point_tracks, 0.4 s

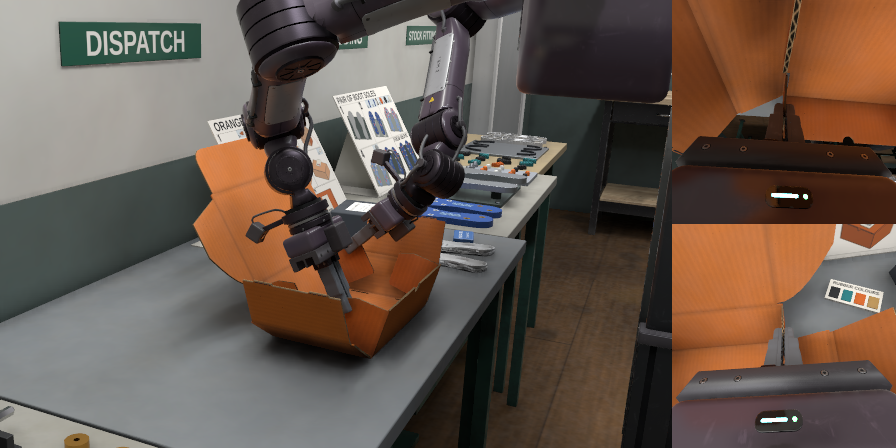R 29 37 1341, -67 57 47, 43 -22 88, 2. L 12 116 1095, 39 92 5, 42 -23 88, 3. Base. Camera 477, 4 -96 -27
0: (399.4, 204.5, 1.284)
1: (348.6, 245.7, 1.331)
2: (353.7, 242.6, 1.351)
10: (311.0, 226.7, 1.089)
11: (346.5, 300.6, 1.106)
12: (340.0, 305.7, 1.085)
base: (0.000, 0.000, 0.000)

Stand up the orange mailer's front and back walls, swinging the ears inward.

0: (408.3, 212.2, 1.280)
1: (364.0, 261.1, 1.325)
2: (368.3, 258.0, 1.343)
10: (323.7, 239.0, 1.084)
11: (334.9, 316.2, 1.118)
12: (329.3, 320.8, 1.100)
